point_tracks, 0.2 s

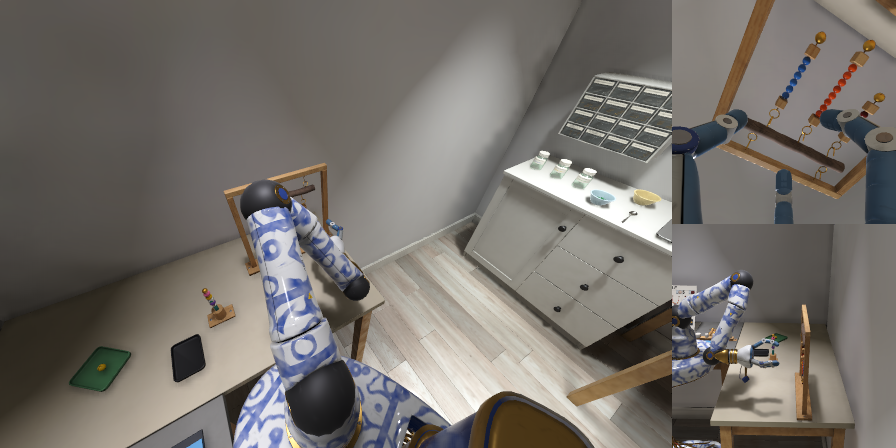R -66 11 808, -47 -61 63, -88 31 -36, 79, tips 0 -48 147, 41 24 147, -41 24 147. Base. Camera 766, 0 -73 -68
0: (331.9, 251.4, 0.732)
1: (328.4, 221.9, 0.826)
2: (301.0, 231.3, 0.790)
3: (0.000, -0.048, 0.147)
4: (0.041, 0.024, 0.147)
5: (-0.041, 0.024, 0.147)
base: (0.000, 0.000, 0.000)

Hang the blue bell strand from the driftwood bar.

done
